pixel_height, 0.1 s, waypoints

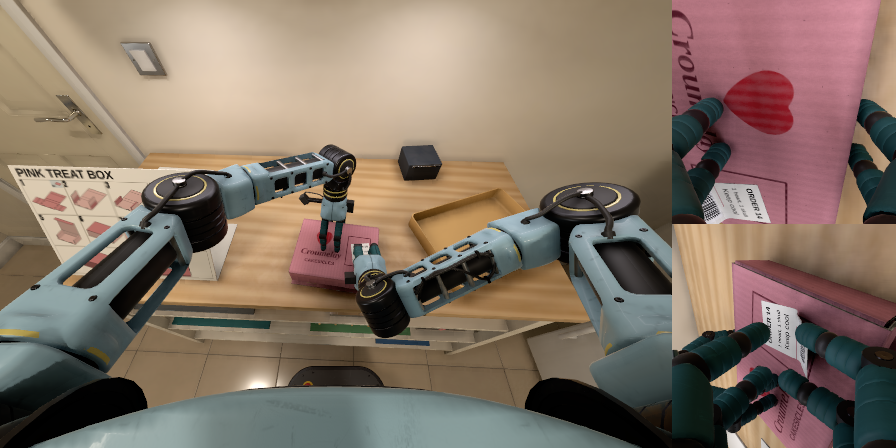R 69 525 265, -2 70 71, 2 71 -70, 16, tips 19 -17 131, 19 16 130, -19 3 127, -19 -17 131. L -8 562 363, -4 97 -23, 16 24 96, 87, tips 19 54 130, 19 -49 131, -19 -49 130, -19 55 131. Base. Head 0 54. Camera 617, 0 81 58, 100 0 0

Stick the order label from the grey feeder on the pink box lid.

R363258090500500500502t500500500i500502502m500512504r500500500 L333236046504501500497t500496501i500500501m500500501r500494500 B500500500 E503500
